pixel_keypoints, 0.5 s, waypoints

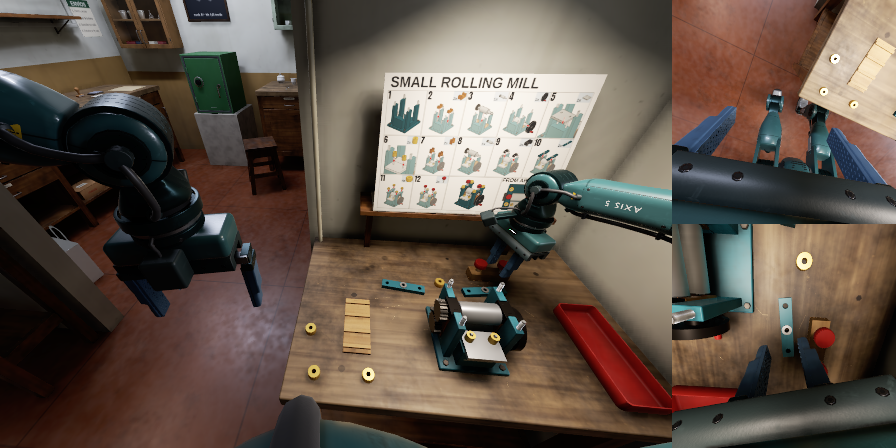R 384 98 590, -6 80 60, -20 -60 77, 34. L -165 99 326, 0 79 61, 99 -8 9, 110. Base. Camera 549, 0 -79 -61

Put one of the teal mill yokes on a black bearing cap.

R669539588654602582644578578 L336505500 B500500500
